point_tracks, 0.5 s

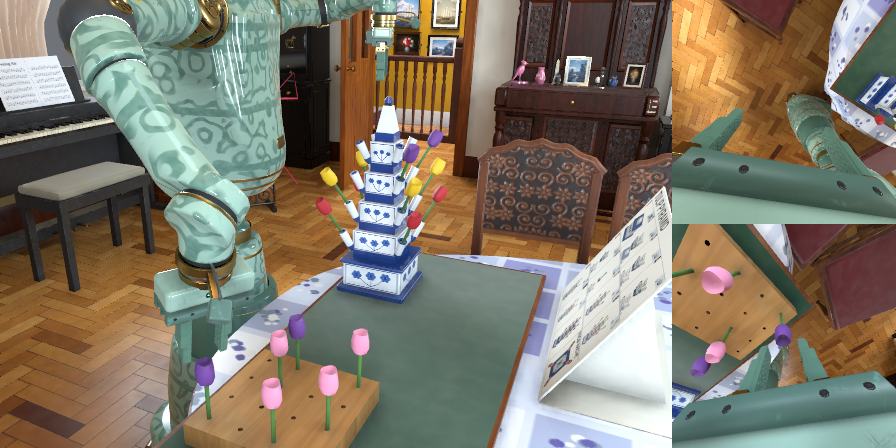R -173 159 737, -15 84 53, -82 19 -53, 39. L 125 -409 1541, -1 94 34, -15 34 -93, 110. Base. Camera 568, 1 -94 -34
0: (204.7, 271.9, 0.674)
1: (223.2, 337.8, 0.753)
2: (180.5, 351.7, 0.722)
10: (382.6, 26.3, 1.500)
11: (379.1, 75.2, 1.481)
12: (382.6, 70.8, 1.601)
base: (0.000, 0.000, 0.000)

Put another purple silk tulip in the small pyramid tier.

0: (205.3, 275.7, 0.677)
1: (223.5, 341.2, 0.756)
2: (181.0, 355.1, 0.724)
10: (382.6, 26.4, 1.500)
11: (379.1, 75.3, 1.481)
12: (382.6, 70.8, 1.602)
